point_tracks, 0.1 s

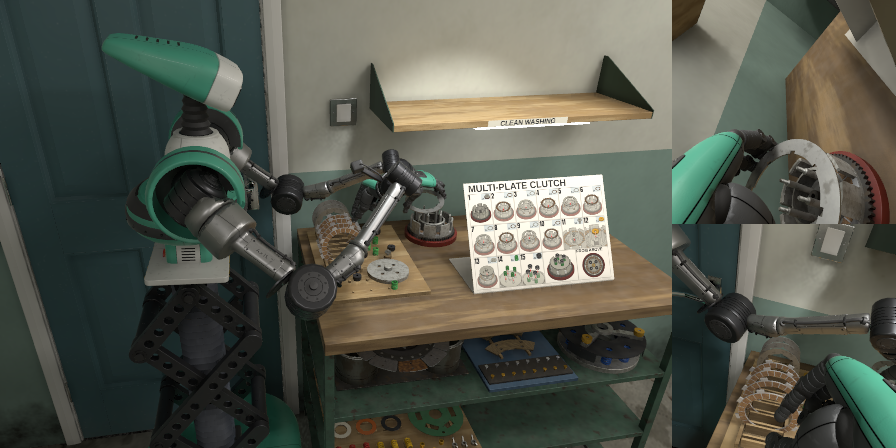R 48 -25 1317, -43 72 53, -1 -60 80, 3, tips 15 34 124, 16 59 125, 6 44 75, -10 40 66, -22 39 59. L 274 -64 1613, 9 68 73, -91 35 -22, 96, tips 15 19 119, 21 -113 120, 5 -109 124, -12 -106 122, -28 -104 102. Base. Camera 801, 0 -90 -44
0: (376.8, 176.7, 1.253)
1: (354.3, 215.9, 1.307)
2: (353.9, 210.7, 1.326)
3: (0.015, 0.034, 0.124)
4: (0.016, 0.059, 0.125)
5: (0.006, 0.044, 0.075)
6: (-0.010, 0.040, 0.066)
7: (-0.022, 0.039, 0.059)
10: (424.9, 173.5, 1.525)
11: (406.9, 208.8, 1.600)
12: (439.6, 196.0, 1.625)
13: (0.015, 0.019, 0.119)
14: (0.021, -0.113, 0.120)
15: (0.005, -0.109, 0.124)
16: (-0.012, -0.106, 0.122)
17: (-0.028, -0.104, 0.102)
base: (0.000, 0.000, 0.000)

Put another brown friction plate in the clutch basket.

0: (373.4, 177.5, 1.277)
1: (351.6, 216.3, 1.331)
2: (351.0, 211.2, 1.349)
3: (0.015, 0.035, 0.124)
4: (0.016, 0.060, 0.126)
5: (0.006, 0.043, 0.074)
7: (-0.021, 0.039, 0.059)
10: (428.2, 171.9, 1.539)
11: (409.9, 208.4, 1.607)
12: (440.4, 195.0, 1.642)
13: (0.014, 0.015, 0.120)
14: (0.020, -0.108, 0.122)
15: (0.005, -0.106, 0.124)
16: (-0.012, -0.104, 0.123)
